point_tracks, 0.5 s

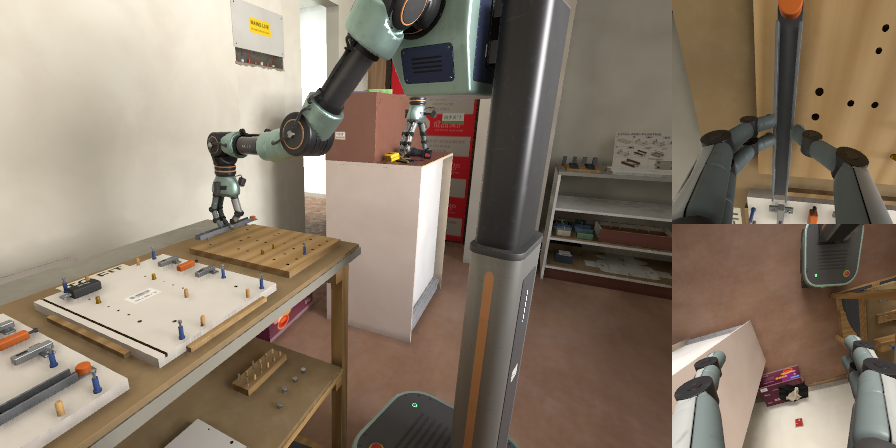R 296 -291 1364, 0 96 28, -65 22 -72, 126, tips 0 -75 146, 12 74 147, -12 74 147. L -326 -1 1096, -5 95 31, 88 19 -43, 15, tips 0 15 144, 12 -17 146, -12 -17 146. Base. Camera 393, 0 -96 -29
0: (416.1, 111.8, 1.330)
1: (423.4, 144.2, 1.417)
2: (404.0, 146.5, 1.311)
3: (0.000, -0.075, 0.146)
4: (0.012, 0.074, 0.147)
5: (-0.012, 0.074, 0.147)
10: (225.0, 183.3, 1.059)
11: (231.1, 223.6, 1.088)
12: (222.4, 221.5, 1.104)
13: (0.000, 0.015, 0.144)
14: (0.012, -0.017, 0.146)
15: (-0.012, -0.017, 0.146)
base: (0.000, 0.000, 0.000)

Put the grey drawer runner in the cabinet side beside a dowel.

0: (416.2, 111.6, 1.328)
1: (423.6, 144.0, 1.415)
2: (404.2, 146.4, 1.309)
10: (218.9, 189.7, 0.934)
11: (224.0, 234.5, 0.966)
12: (218.4, 233.1, 0.975)
13: (0.000, -0.021, 0.121)
14: (0.012, 0.014, 0.130)
15: (-0.012, 0.014, 0.130)
